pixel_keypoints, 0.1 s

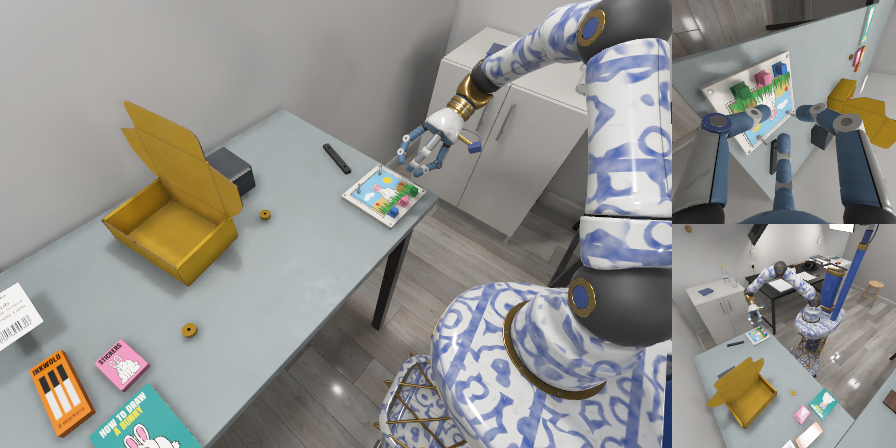R 178 -138 816, -62 74 25, -74 -45 -49, 36, tips 0 -26 147, 21 12 146, -24 13 147. Base. Camera 651, 2 -62 -78

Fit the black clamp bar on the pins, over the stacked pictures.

R601339470573406508557394491t500500500i501501500m500500500 B500500500
